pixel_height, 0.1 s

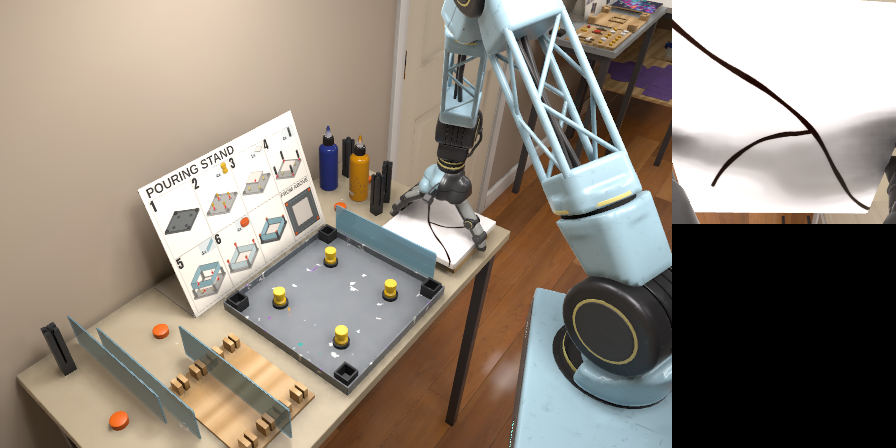R 249 860 1072, -3 100 2, -77 -4 64, 152, tips 0 -113 162, 30 111 164, 0 111 164, -30 111 164. Base. Camera 897, 0 62 78, 100 0 0

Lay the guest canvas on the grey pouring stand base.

R438222050t500512507i500493504m500493504r500492505 B500500500
